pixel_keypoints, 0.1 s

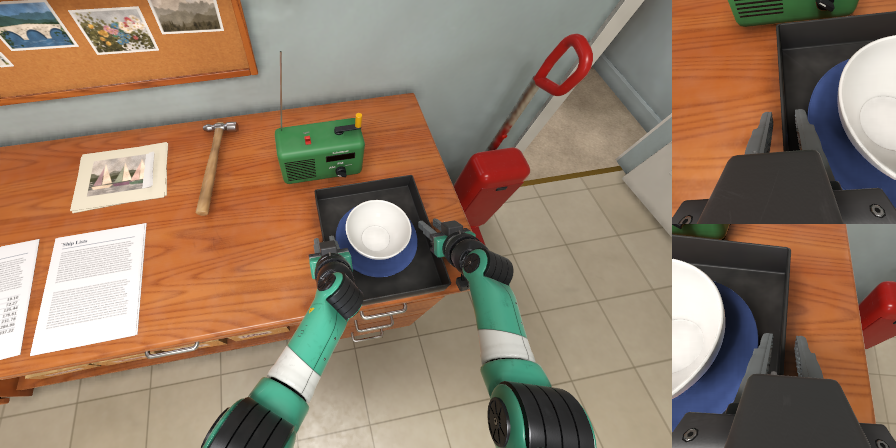R 226 1 770, -13 -31 94, 98 -16 8, 25. L -27 42 749, -13 -31 94, 98 -16 8, 25. Base. Head 0 63. Camera 1573, 0 -45 -89

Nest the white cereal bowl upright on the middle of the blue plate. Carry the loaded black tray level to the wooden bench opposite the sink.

R618528479585494475603489475 L494560479497516475477521475 B500500500 E501500
